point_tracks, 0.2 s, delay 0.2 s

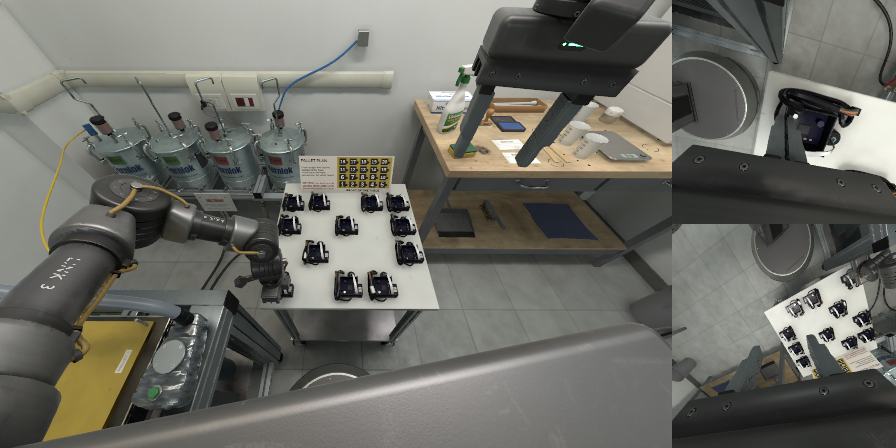R 190 -90 271, 0 63 78, -96 -21 17, 62. L -190 229 732, -8 62 78, 0 -78 62, 2. Base. Head -9 51. Camera 1463, 0 -63 -78
0: (575.5, 14.0, 0.177)
1: (530.2, 153.8, 0.264)
2: (456.9, 143.6, 0.278)
10: (271.4, 277.4, 0.638)
11: (277.1, 290.0, 0.739)
12: (276.0, 296.6, 0.725)
base: (0.000, 0.000, 0.000)
head: (-0.166, 0.895)

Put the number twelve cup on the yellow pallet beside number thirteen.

0: (575.1, 14.0, 0.177)
1: (530.0, 153.8, 0.264)
2: (456.7, 143.6, 0.278)
10: (269.9, 274.4, 0.624)
11: (275.9, 287.9, 0.724)
12: (274.8, 294.0, 0.711)
head: (-0.168, 0.894)
